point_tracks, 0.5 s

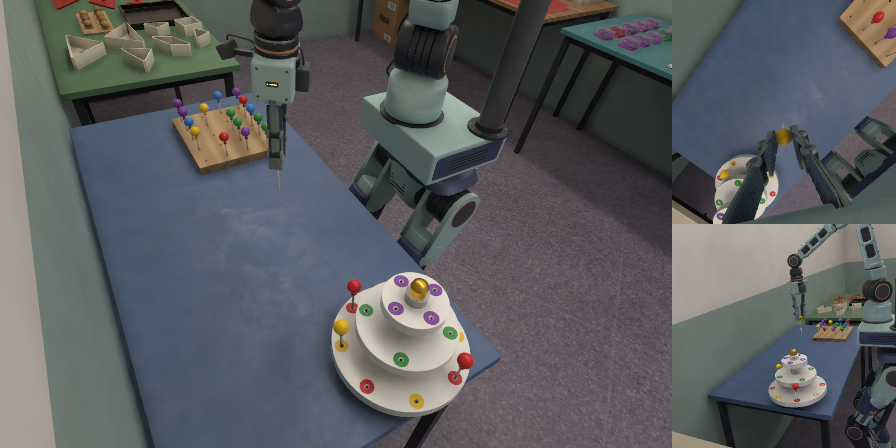R -104 -127 727, -9 70 71, 4 -71 71, 24. Base. Camera 701, 7 -71 -70
0: (276.0, 88.6, 0.642)
1: (274.7, 159.1, 0.712)
2: (278.4, 144.6, 0.743)
base: (0.000, 0.000, 0.000)

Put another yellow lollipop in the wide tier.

0: (334.2, 117.1, 0.582)
1: (326.4, 190.7, 0.651)
2: (327.9, 174.7, 0.681)
